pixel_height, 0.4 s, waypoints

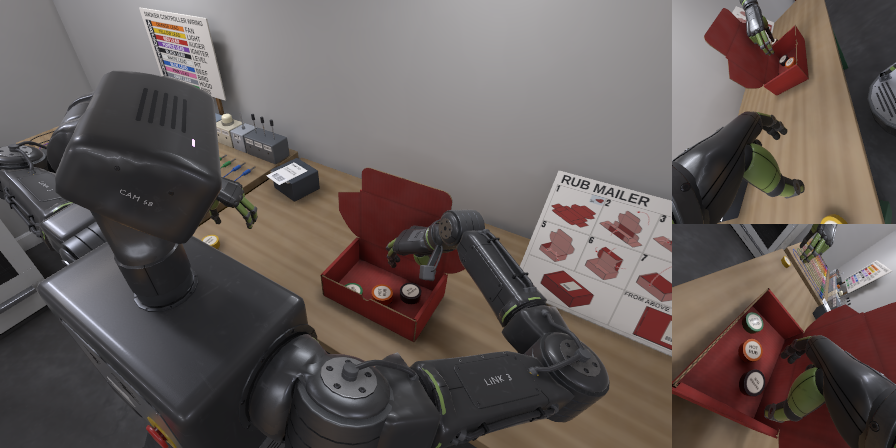R 137 690 663, 14 97 19, -81 0 59, 76, tips 14 1 124, 24 92 125, 6 92 125, -10 41 62, -22 40 56. L -305 665 834, 2 99 12, -98 0 17, 75, tips 15 -2 124, 24 -92 125, 6 -92 125, -10 -40 66, -21 -39 60. Base. Camera 797, -4 64 77, 100 6 0

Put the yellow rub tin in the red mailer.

R441290142493525507499t501501500i500501500m500500500r500499503l501500503 L203222090502491500501t500500500i500500500r500500500l501500500 B500500500
